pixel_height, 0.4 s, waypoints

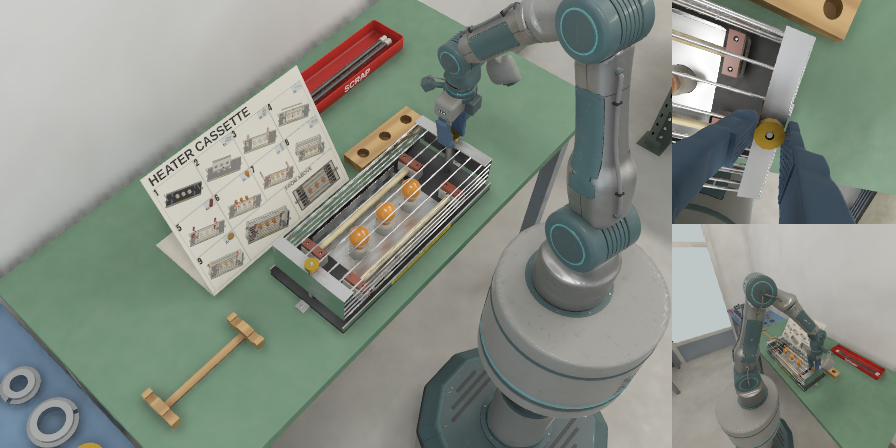R 247 1217 1113, 7 99 9, 66 -12 75, 28. Base. Camera 1347, -1 82 58, 100 2 0

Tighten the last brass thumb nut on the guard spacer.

R452127132500426499510 B500500500
